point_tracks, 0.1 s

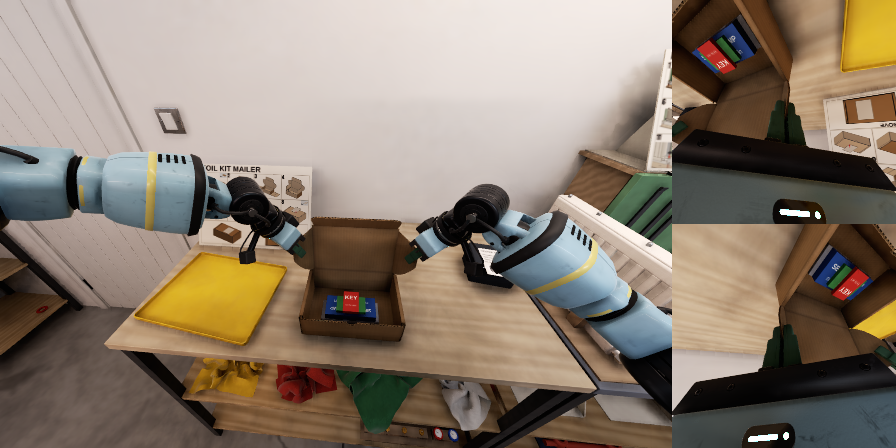R 188 83 554, -31 53 79, -81 29 -51, 2. L -94 71 575, 35 55 76, -72 -35 59, 2. Base. Head 5 35. Camera 1403, 0 -82 -57
0: (444.6, 232.3, 0.460)
1: (413.7, 254.9, 0.560)
2: (408.0, 258.2, 0.548)
10: (272.0, 225.2, 0.484)
11: (295.7, 248.8, 0.581)
12: (301.1, 252.5, 0.568)
base: (0.000, 0.000, 0.000)
head: (0.087, 0.611)

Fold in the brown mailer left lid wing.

0: (434.9, 235.4, 0.450)
1: (410.2, 256.9, 0.554)
2: (403.4, 258.8, 0.547)
10: (281.4, 229.4, 0.471)
11: (298.9, 251.8, 0.573)
12: (305.3, 254.2, 0.565)
